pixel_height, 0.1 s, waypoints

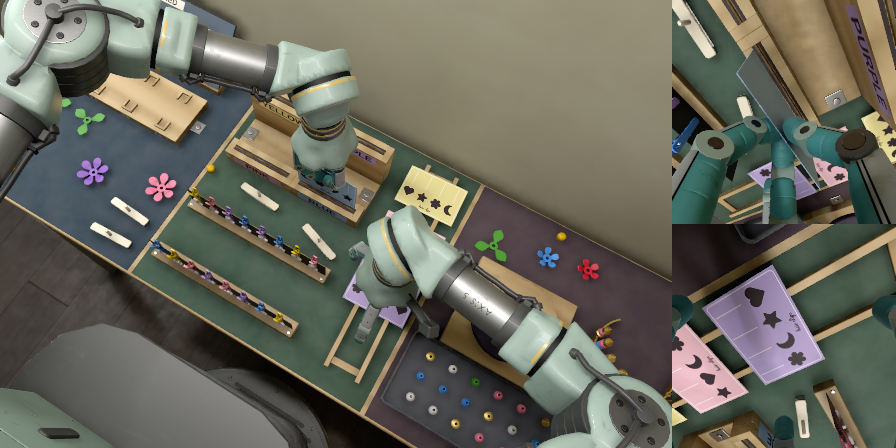R 97 829 199, 0 100 0, -100 -1 -5, 135, tips 0 -76 147, 65 37 147, -66 38 146. L 7 777 381, 3 100 -2, 50 0 86, 0, tips 0 7 147, 6 -5 146, -6 -5 146. Base. Camera 897, 3 93 36, 100 -3 0

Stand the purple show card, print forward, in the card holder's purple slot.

R379298034500500500501i500500500m500500500 L325176113502499496500t500491495i490507494m510507494 B501500500
